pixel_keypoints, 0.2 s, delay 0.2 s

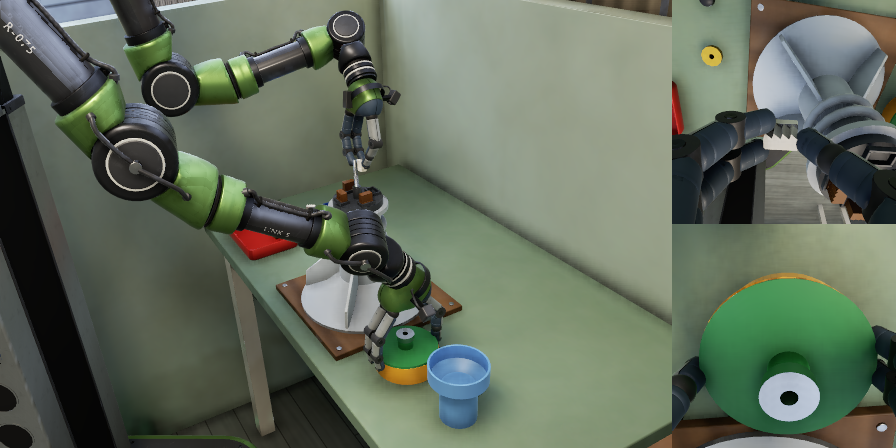R 119 204 1114, 8 88 47, -89 28 -37, 100, tips 0 -57 145, 12 60 147, -12 60 147. L 50 -126 1292, -2 94 34, 50 30 -81, 15, tips 0 16 145, 12 -14 146, -12 -17 147. Base. Camera 759, -8 -88 -47

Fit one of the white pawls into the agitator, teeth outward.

R567591500595664497543696502t500519500i500484501m500485501 L542313434539413434533410426t500496499i500501499m500505499 B500500500
